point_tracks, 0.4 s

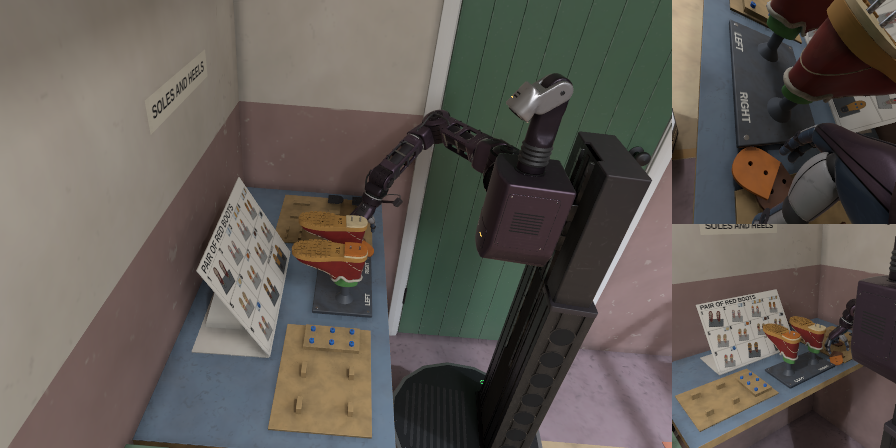R 90 39 1486, 10 70 71, -76 51 -40, 65, tips 12 1 105, 20 78 106, 5 79 105, -9 34 55, -18 33 50. Base. Camera 1676, 6 -83 -56
0: (360.8, 208.2, 1.401)
1: (372.6, 228.2, 1.503)
2: (353.0, 242.0, 1.469)
3: (0.012, 0.001, 0.105)
4: (0.020, 0.078, 0.106)
5: (0.005, 0.079, 0.105)
6: (-0.009, 0.034, 0.055)
7: (-0.018, 0.033, 0.050)
base: (0.000, 0.000, 0.000)

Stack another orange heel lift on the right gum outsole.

0: (358.3, 217.8, 1.414)
1: (370.1, 237.1, 1.516)
2: (350.7, 250.9, 1.482)
3: (0.013, 0.001, 0.105)
4: (0.020, 0.077, 0.105)
5: (0.005, 0.078, 0.105)
7: (-0.017, 0.033, 0.050)
